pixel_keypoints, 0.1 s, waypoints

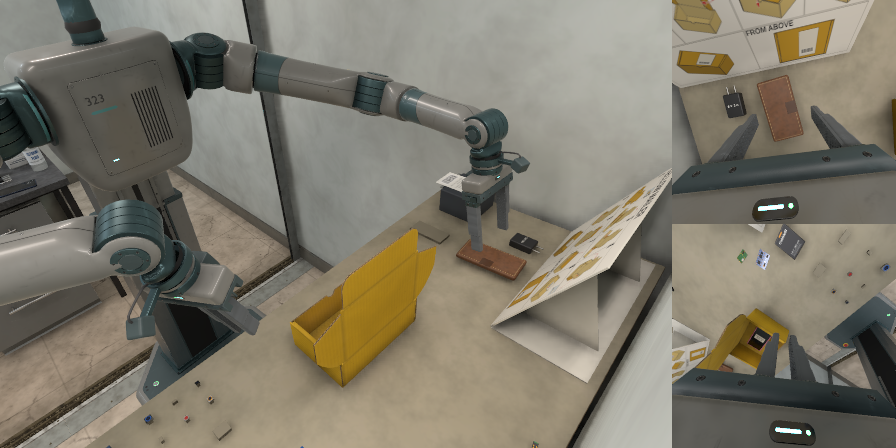R -150 164 665, 34 57 75, -90 -2 43, 19. L 366 25 965, 22 86 46, -75 45 -49, 99. Base. Camera 715, -8 -80 -60

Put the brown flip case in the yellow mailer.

R365599500417650500398646500 L653458511645544506667507514 B500500500
